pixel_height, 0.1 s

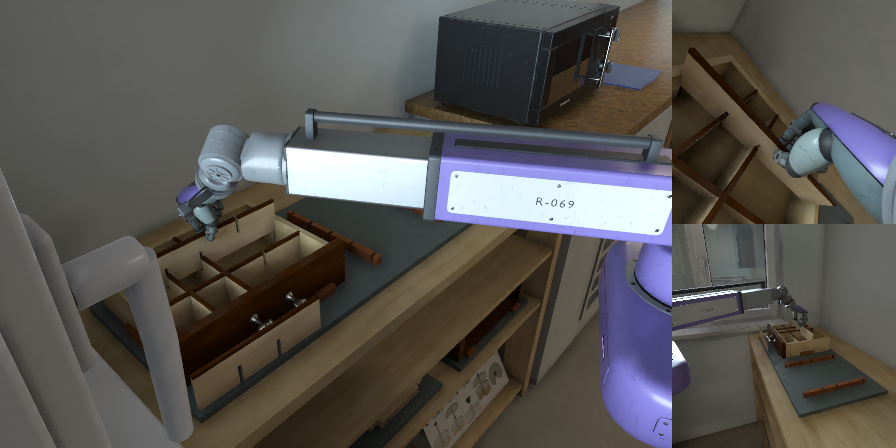R -246 514 808, 9 98 16, -77 -4 64, 1, tips 16 43 122, 21 59 121, 4 58 123, -9 32 78, -19 33 70. Base. Camera 646, -2 53 85, 100 3 0

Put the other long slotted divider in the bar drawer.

R207234129500500500499t500512494i500493498m500495498r500500500l501499501 B500500500
